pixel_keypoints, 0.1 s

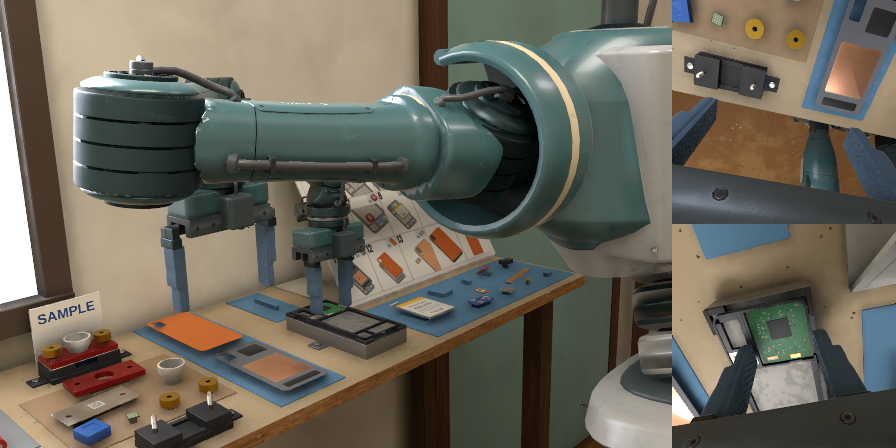R -8 121 1120, 3 99 16, 72 -13 68, 50. L -129 73 842, 4 97 24, 72 -19 67, 110. Base. Camera 415, -4 -97 -23

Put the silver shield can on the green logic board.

R496493501482613501515601501 B500500500
